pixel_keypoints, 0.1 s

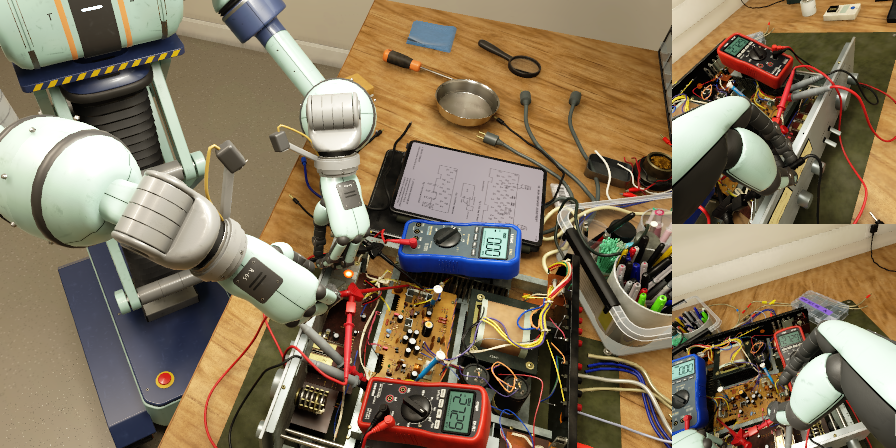R -21 64 694, 32 7 95, 69 66 -28, 12, tips 15 28 124, 15 65 125, 6 43 74, -10 40 66. L -20 48 917, -31 64 70, -53 -73 43, 4, tips 15 -38 125, 23 -56 125, 5 -57 126, -10 -43 56. Camera 879, 5 -66 -75

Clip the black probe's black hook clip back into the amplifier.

R439583500473568499490592501t500500500i500500500m500500500r500500500 L511467501483537500490552502t500496498i500502500m500503499r500500500
